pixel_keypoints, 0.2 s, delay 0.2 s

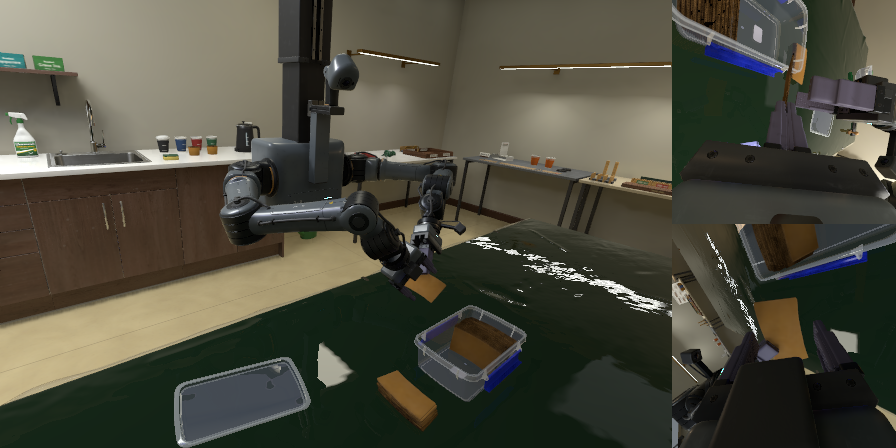R 214 147 893, 57 53 62, -64 77 -8, 76. L 237 127 947, -23 85 -48, -57 -52 -63, 1. Base. Camera 606, 6 -94 -34

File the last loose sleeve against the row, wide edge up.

R519549464562568449535610458 L598518452596581465599583460 B500500500
